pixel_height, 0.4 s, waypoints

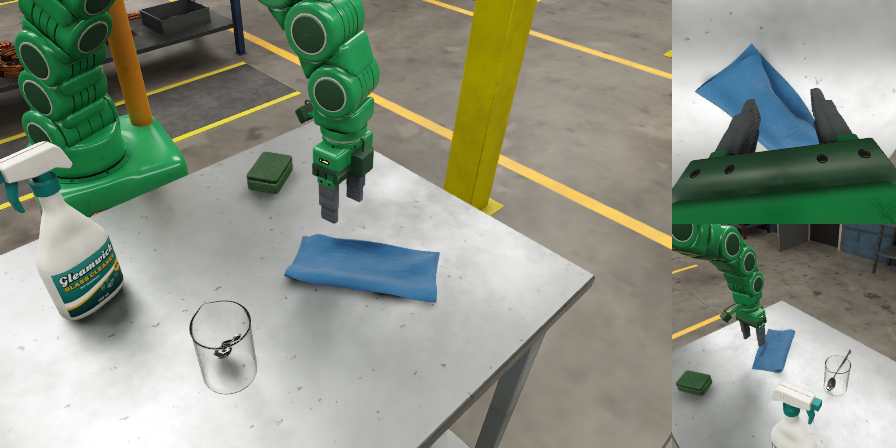R 14 534 687, 0 100 0, 59 0 81, 60. Camera 618, 0 64 76, 100 -1 0

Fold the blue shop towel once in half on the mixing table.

R312203077500544501500
